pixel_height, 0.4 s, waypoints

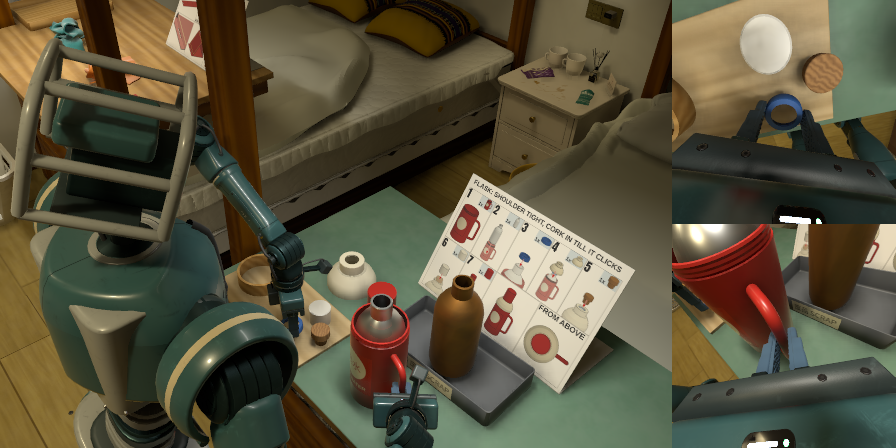R 120 1048 798, 4 50 86, 100 0 -4, 12. L -102 1104 1022, 2 100 -1, 21 -1 -98, 48. Base. Camera 1156, 0 63 78, 100 0 0

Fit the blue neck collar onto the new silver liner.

R401389108500500499488 L310297177504473488490 B500500500
